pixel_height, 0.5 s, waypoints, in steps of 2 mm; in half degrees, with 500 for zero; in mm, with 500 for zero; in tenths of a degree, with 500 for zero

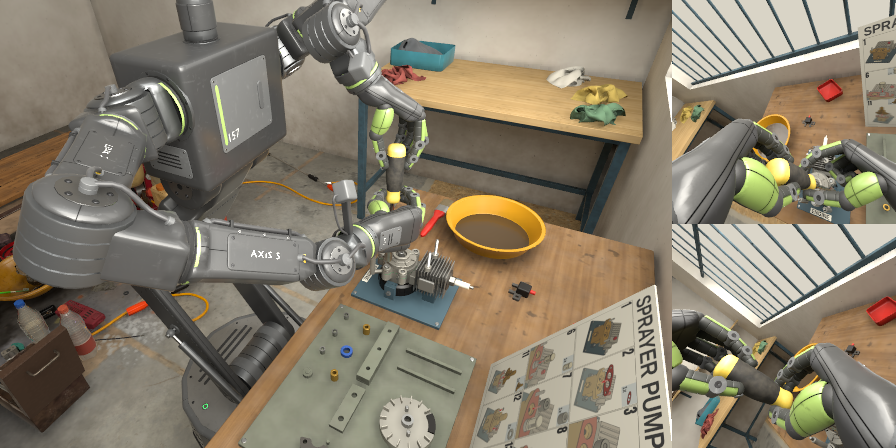R 93 403 622, 5 10 99, 100 7 -6, 18, tips 15 28 124, 24 61 126, 6 62 125, -10 43 56, -22 42 51. L 94 341 629, -1 100 -9, -98 -3 -18, 23, tips 15 -27 124, 22 -63 126, 4 -66 126, -13 -57 122, -28 -59 109. Base. Camera 1476, -1 60 80, 100 2 0

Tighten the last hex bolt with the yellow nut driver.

R394194536500500500531t500487500i500518500m500516500r500497505l500498504 L396160567500500500485t503474490i499517494m500511496r500500500l500500500 B500500500
